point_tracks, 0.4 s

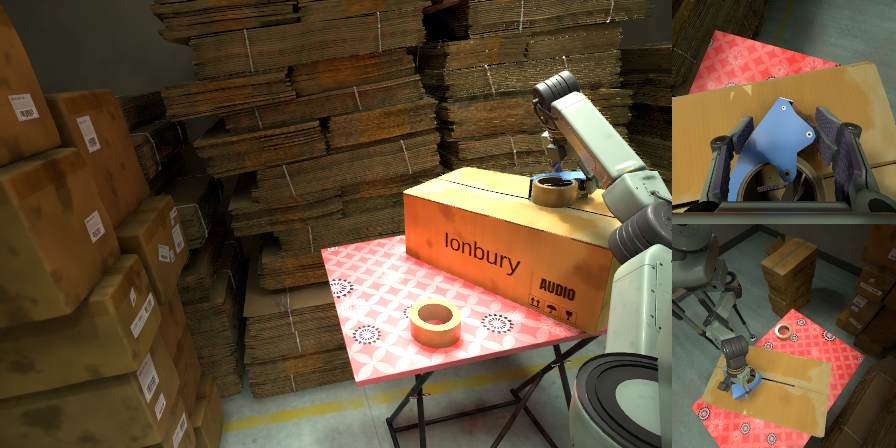R 587 -108 907, 52 68 53, 43 33 -84, 76. Camera 586, -11 -91 -40
0: (565.8, 139.8, 0.844)
1: (556.7, 174.5, 0.948)
2: (595.1, 183.5, 0.867)

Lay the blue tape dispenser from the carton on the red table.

0: (566.4, 136.6, 0.841)
1: (558.2, 172.2, 0.941)
2: (593.1, 180.2, 0.869)
